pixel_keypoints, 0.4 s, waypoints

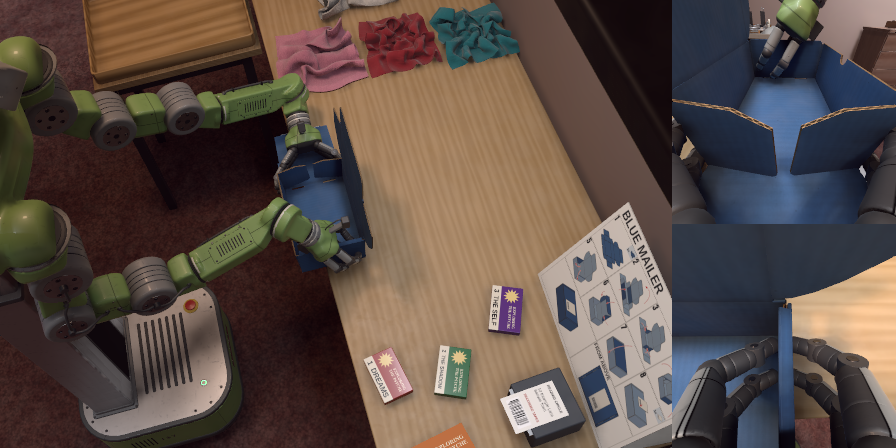R 34 72 1822, 60 32 73, 22 81 -54, 6, tips 18 -11 144, 18 11 144, -18 10 143, -18 -13 144. L -55 -104 1931, 24 94 -23, -97 24 -4, 126, tips 19 89 136, 18 -90 136, -18 -86 139, -18 86 138. Base. Camera 2398, -9 -50 -86

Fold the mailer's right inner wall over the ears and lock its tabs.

R477523507511540502513550504t500503499i500496498m500497499r500502499 L466372499449448500505428500t500493504i500510505m500510504r500491504 B500500500
